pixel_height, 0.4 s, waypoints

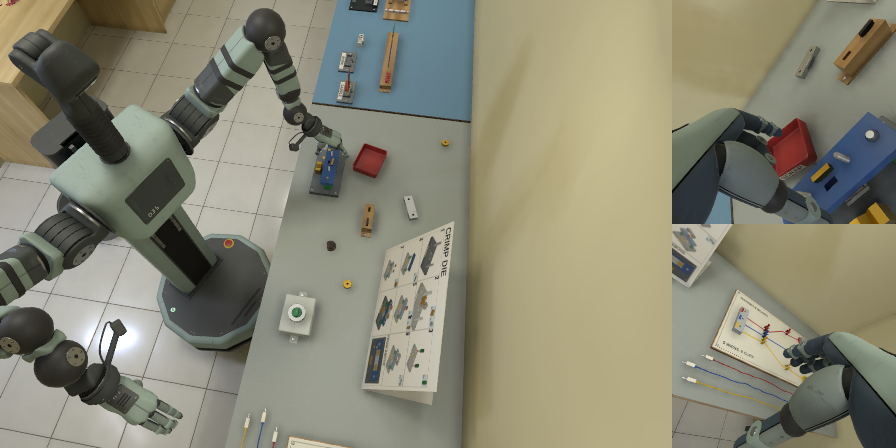R -344 854 62, 0 100 0, 83 0 -55, 81, tips 13 -10 103, 18 89 104, 3 90 105, -11 90 102. L -24 1120 821, 6 100 4, -99 5 14, 59, tips 12 9 104, 13 -88 104, 5 -36 64, -8 -34 55. Base. Camera 1241, -1 89 45, 100 1 0

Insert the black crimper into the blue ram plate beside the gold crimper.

R155401386 L332154121500505499496t501498501i499508502m500500499r500500499 B500499500
